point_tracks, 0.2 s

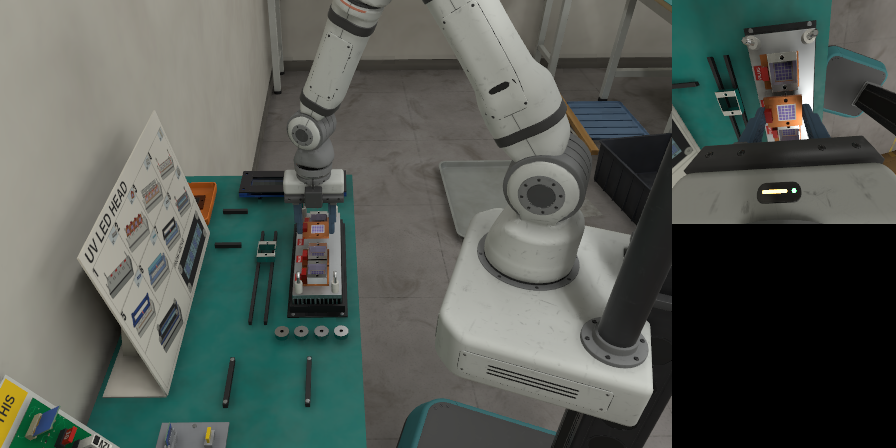R -40 5 1163, 1 79 61, 100 -1 -1, 51. Base. Camera 1600, -1 -79 -61
0: (312.7, 174.6, 1.090)
1: (296.7, 225.7, 1.163)
2: (332.8, 225.4, 1.163)
base: (0.000, 0.000, 0.000)

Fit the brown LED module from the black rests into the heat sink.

0: (312.8, 178.3, 1.095)
1: (298.1, 228.9, 1.168)
2: (331.6, 228.6, 1.168)
